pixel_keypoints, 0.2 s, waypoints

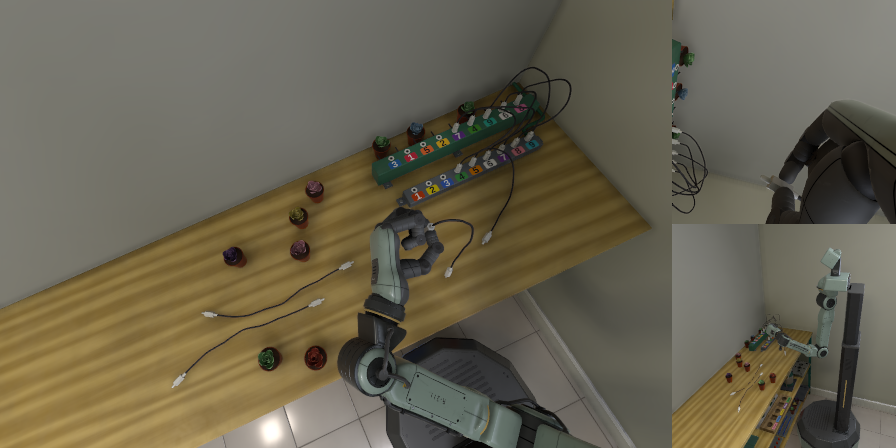R 170 1 581, 84 -48 26, -52 -85 11, 0, tips 22 42 129, 25 66 132, 8 54 76, -13 51 68. Base. Camera 840, -11 -37 -92

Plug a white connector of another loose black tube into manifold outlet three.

R546544568598502571592489573t504524486i506477482m500500500r500500501 B500500500
